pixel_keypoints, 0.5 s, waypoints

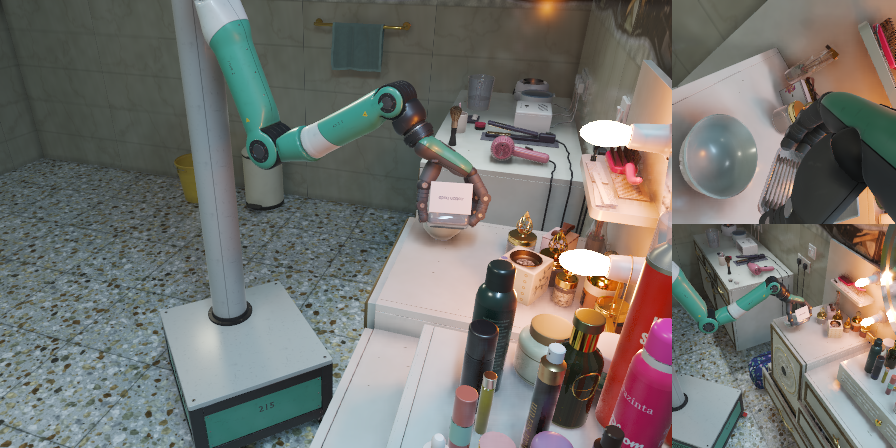R 237 -18 1098, -6 99 9, 99 7 -14, 79, tips 22 8 153, 30 108 154, 6 109 154. Camera 577, 0 -88 -47

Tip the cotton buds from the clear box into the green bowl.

R611398563586473531626477530t501513500i500491500m500495500
